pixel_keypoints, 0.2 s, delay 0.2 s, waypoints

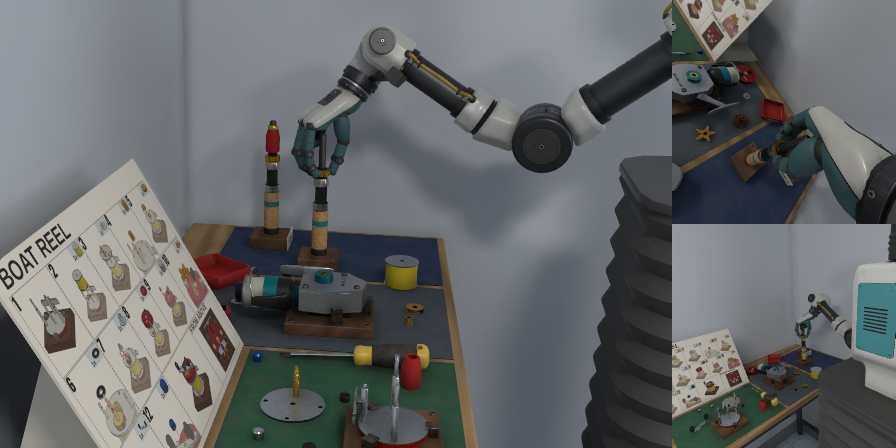R -23 -96 1446, -4 95 31, -91 9 -39, 20, tips 14 30 124, 24 64 125, 7 65 125, -10 42 57, -22 41 52. Base. Camera 1334, 4 -95 -31

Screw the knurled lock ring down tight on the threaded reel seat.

R488312500491417490479414509t502515496i499493498m499491497r500500499l501499500 B500500499
